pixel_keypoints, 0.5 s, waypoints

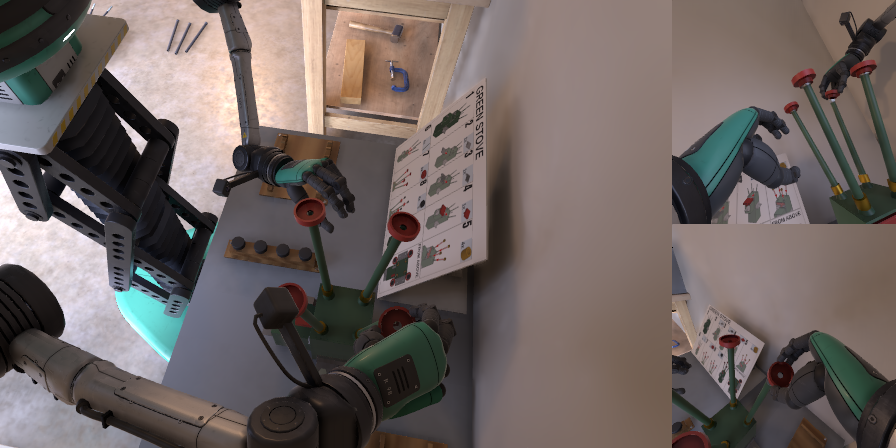R 71 117 490, 6 -3 100, 96 -29 -7, 36, tips 14 20 124, 24 71 126, 6 72 125, -10 43 56, -22 42 51. L -1 -11 710, 64 76 -7, -39 41 82, 54, tips 15 -12 124, 24 -81 125, 6 -81 125, -10 -40 66, -21 -39 60. Base. Camera 883, 2 -49 -87

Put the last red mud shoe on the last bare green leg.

R563688526538646519572632520t503524494i499489497m500487496r500500500l500500500 L453407500490501497507475503t500501500i500500500r500500499l500500500 B500500500
